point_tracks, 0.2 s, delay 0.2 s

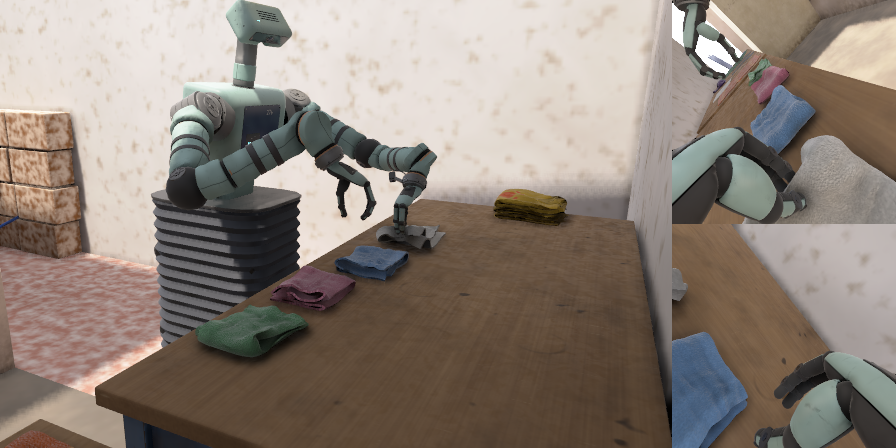R 40 -24 1172, -1 97 25, 96 8 -28, 32, tips 13 17 105, 18 62 105, 4 61 105. L 169 14 1414, -3 98 20, 41 -17 90, 7, tips 13 -28 105, 17 -48 105, 3 -49 106. Base. Camera 1214, 1 -97 -25
0: (354.5, 156.5, 1.142)
1: (341.9, 211.1, 1.179)
2: (365.1, 213.0, 1.164)
3: (0.013, 0.017, 0.105)
4: (0.018, 0.062, 0.105)
5: (0.004, 0.061, 0.105)
10: (402.8, 182.6, 1.390)
11: (401.7, 227.6, 1.426)
12: (398.5, 229.4, 1.401)
13: (0.013, -0.028, 0.105)
14: (0.017, -0.048, 0.105)
15: (0.003, -0.049, 0.106)
base: (0.000, 0.000, 0.000)

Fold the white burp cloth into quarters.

0: (354.6, 156.6, 1.142)
1: (342.0, 211.2, 1.179)
2: (365.2, 213.1, 1.165)
10: (404.0, 179.2, 1.394)
11: (402.2, 224.5, 1.425)
12: (399.9, 225.7, 1.407)
13: (0.013, -0.036, 0.103)
14: (0.017, -0.043, 0.104)
15: (0.003, -0.044, 0.104)
